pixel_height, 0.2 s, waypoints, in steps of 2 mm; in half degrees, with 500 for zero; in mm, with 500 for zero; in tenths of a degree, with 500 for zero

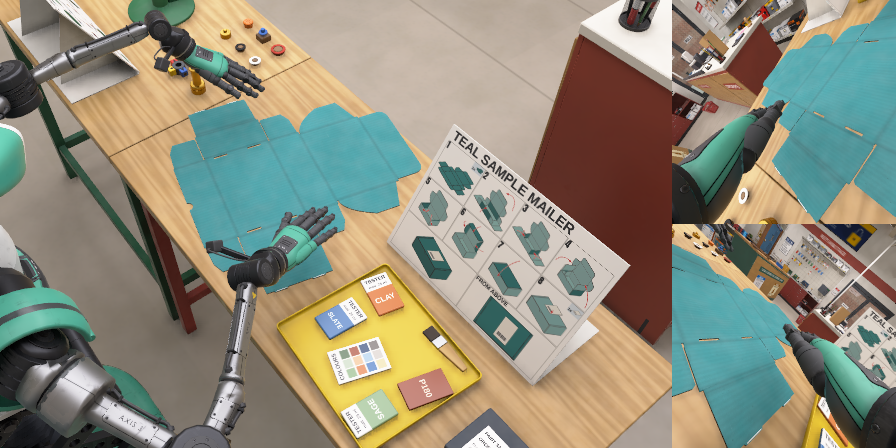R -77 1177 836, 16 94 29, 48 -33 81, 28, tips 56 104 74, 26 141 101, 4 153 102, -18 145 97, -39 121 88. L -279 1145 1270, 1 100 0, -100 1 0, 28, tips 55 -104 75, 27 -140 101, 5 -153 102, -18 -145 97, -40 -121 88. Base. Camera 2048, 0 79 61, 100 0 0

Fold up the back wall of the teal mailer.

R295258430495500503501t499500500i501503496m500500500r500500500l500502498 L217102444500500500501t500500500i500498496m500500500r501501501l499498498 B500500500
